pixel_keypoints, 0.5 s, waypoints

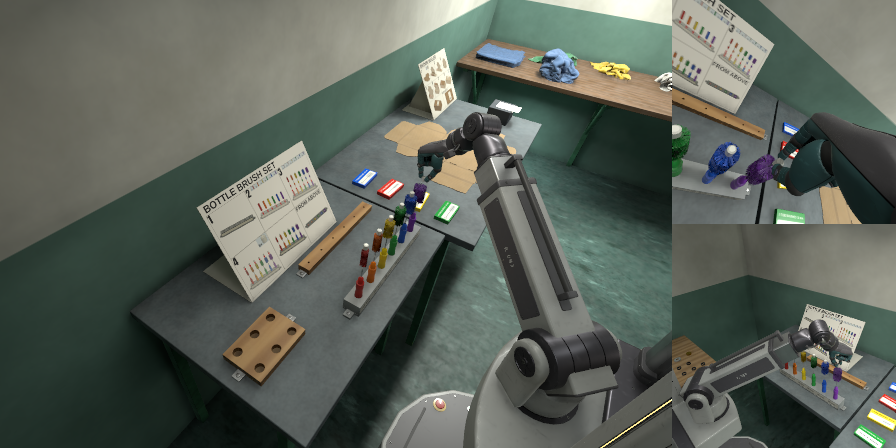R 260 -139 1114, -6 74 66, -63 -54 55, 0, tips 16 39 122, 16 61 122, 7 33 70, -8 29 64, -17 31 57. Base. Camera 874, 6 -75 -66

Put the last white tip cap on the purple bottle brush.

R595377507590434504582427509t502511496i501491498m500500500r500500499l501500501 B500500500
